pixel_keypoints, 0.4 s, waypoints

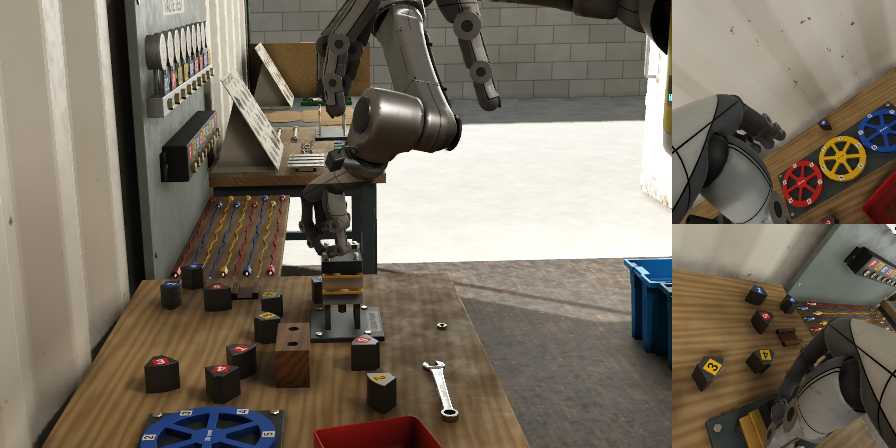R -13 43 1316, 2 97 25, -65 -18 74, 1, tips 18 39 123, 20 62 124, 7 49 68, -11 47 60. L 61 -104 726, 2 97 25, 100 -2 1, 104, tips 9 10 133, 25 -112 135, 6 -113 135, -11 -113 131. Base. Camera 1349, -2 -97 -25

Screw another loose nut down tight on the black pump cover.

R489420500498542500483538501t499493500i499508500m500499502r500499502 L575108501651304500499310500 B500500500
